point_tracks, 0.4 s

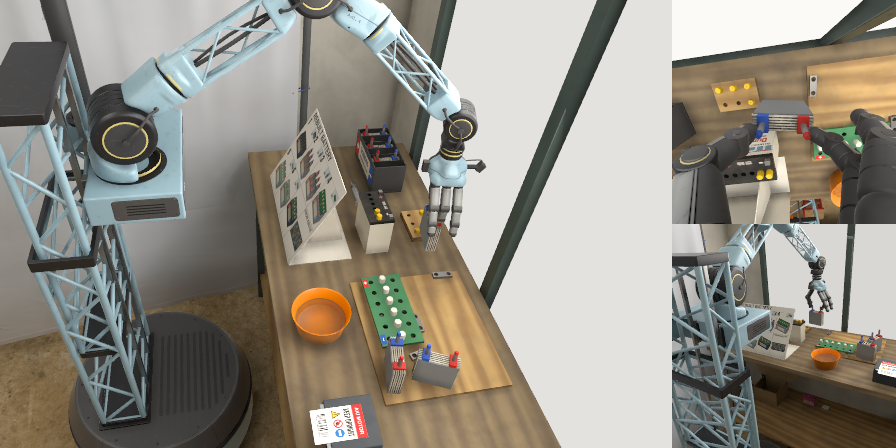R 279 -50 1488, -8 73 68, 3 69 -73, 67, tips 0 -48 176, 30 95 176, 0 43 178, -30 101 174. Base. Camera 1168, 8 -73 -68
0: (444.7, 170.5, 1.406)
1: (432.8, 194.7, 1.519)
2: (438.1, 215.4, 1.456)
3: (0.000, -0.048, 0.176)
4: (0.030, 0.095, 0.176)
5: (0.000, 0.043, 0.178)
6: (-0.030, 0.101, 0.174)
base: (0.000, 0.000, 0.000)

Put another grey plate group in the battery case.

0: (429.8, 135.7, 1.460)
1: (414.9, 163.3, 1.565)
2: (428.1, 178.0, 1.519)
3: (0.000, -0.020, 0.170)
5: (0.000, 0.005, 0.167)
